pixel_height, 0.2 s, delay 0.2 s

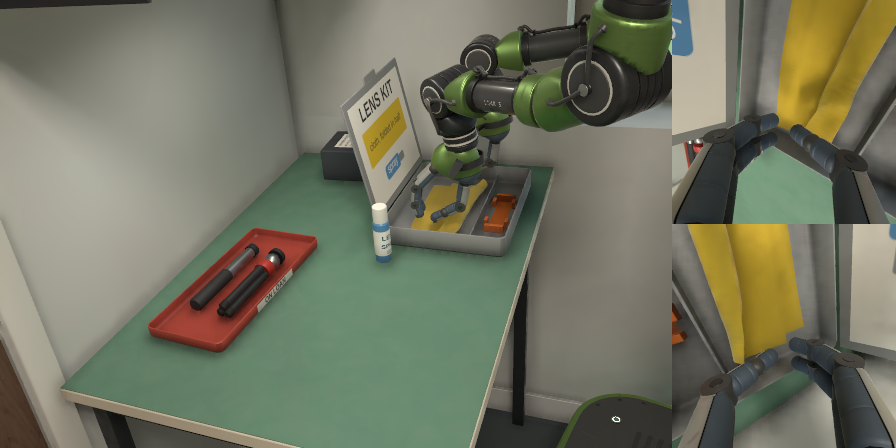R 204 608 1311, -40 88 24, -76 -47 46, 12, tips 0 -15 145, 12 14 146, -12 15 146. L 107 608 1120, -46 88 12, 85 47 -23, 12, tips 0 16 146, 12 -14 146, -12 -14 147. Base. Camera 668, -5 48 87, 99 11 0

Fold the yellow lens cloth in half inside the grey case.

R463164058500500500501t500499500i500500500m500500500 L428211058500500500501t500500500i500500500m500500500 B500500500
